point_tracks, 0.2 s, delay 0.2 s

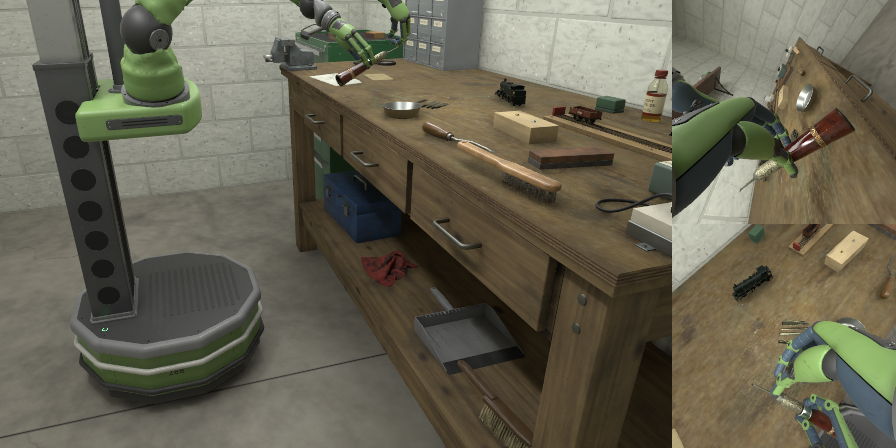R 170 -559 1572, 0 42 91, 60 73 -34, 12, tips 15 28 147, 23 55 144, 6 54 144. L 88 -486 1607, 60 72 34, -36 -14 92, 23, tips 15 -23 147, 23 -62 144, 6 -62 144. Camera 1230, -1 -91 -41
0: (396.7, 2.8, 1.464)
1: (388.9, 31.8, 1.578)
2: (395.8, 38.3, 1.567)
3: (0.015, 0.028, 0.147)
4: (0.023, 0.055, 0.144)
5: (0.006, 0.054, 0.144)
10: (340.5, 29.5, 1.565)
11: (361.2, 64.0, 1.627)
12: (367.1, 62.0, 1.587)
13: (0.015, -0.023, 0.147)
14: (0.023, -0.062, 0.144)
15: (0.006, -0.062, 0.144)

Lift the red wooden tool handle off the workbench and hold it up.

0: (394.8, 8.9, 1.488)
1: (387.2, 37.0, 1.602)
2: (394.0, 43.5, 1.592)
3: (0.015, 0.027, 0.147)
5: (0.006, 0.055, 0.144)
10: (339.1, 29.5, 1.566)
11: (361.4, 63.3, 1.619)
12: (365.0, 62.0, 1.593)
13: (0.017, -0.046, 0.145)
14: (0.021, -0.046, 0.138)
15: (0.005, -0.052, 0.140)
